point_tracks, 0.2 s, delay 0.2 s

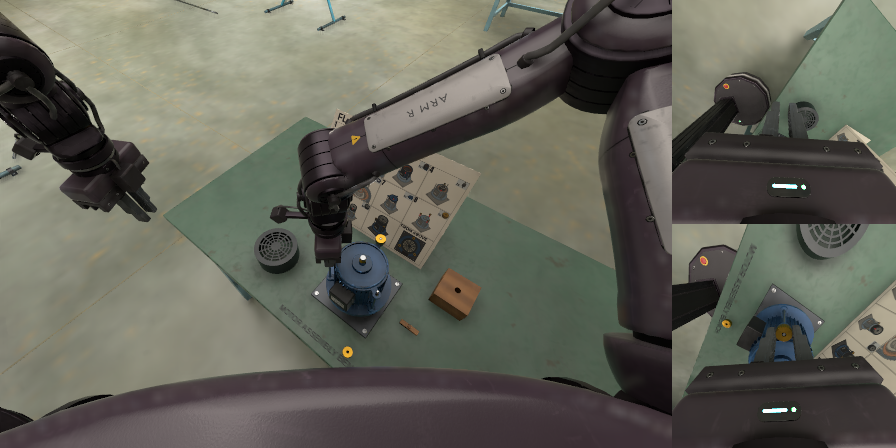R -15 70 584, 0 57 82, -2 -82 57, 24. L -359 -24 497, 0 56 83, 17 -81 56, 12. Base. Camera 1479, 0 -57 -82
0: (326.9, 223.8, 0.485)
1: (328.2, 263.6, 0.572)
2: (328.2, 246.1, 0.596)
10: (96.2, 162.1, 0.398)
11: (148.7, 203.7, 0.506)
12: (139.0, 217.1, 0.489)
base: (0.000, 0.000, 0.000)

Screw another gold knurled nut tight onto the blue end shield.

0: (327.2, 224.0, 0.485)
1: (322.6, 259.6, 0.577)
2: (334.4, 250.3, 0.590)
10: (96.4, 162.1, 0.398)
11: (148.8, 203.7, 0.506)
12: (139.1, 217.1, 0.488)
